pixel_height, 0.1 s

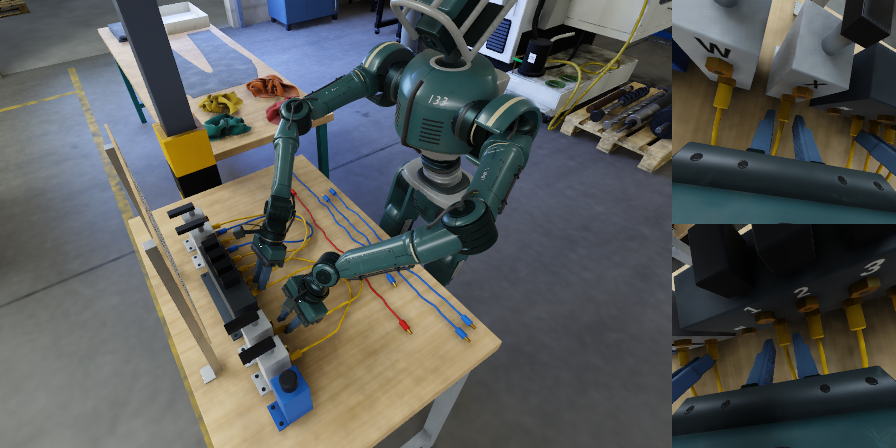R -224 814 613, -31 84 -44, -53 23 81, 25. L -141 815 488, -53 84 -12, -54 -22 81, 25. Base. Camera 870, -2 70 71, 100 2 0

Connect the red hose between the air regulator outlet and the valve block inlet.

R262267084502511500500 L294314084499490499500
